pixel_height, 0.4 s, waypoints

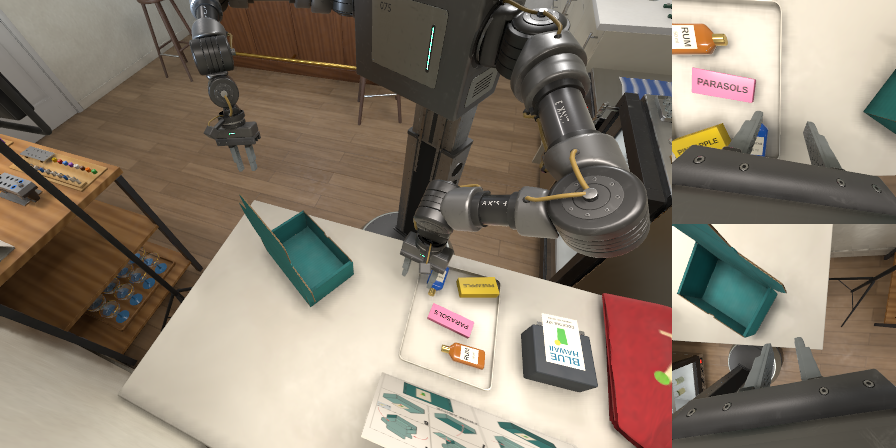R -307 603 669, 4 95 -30, -99 8 13, 30. L 152 751 372, -11 98 -17, -84 0 54, 58. Base. Camera 852, -7 80 59, 100 8 0

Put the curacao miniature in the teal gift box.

R246166248 L443264082500488500500 B500500500
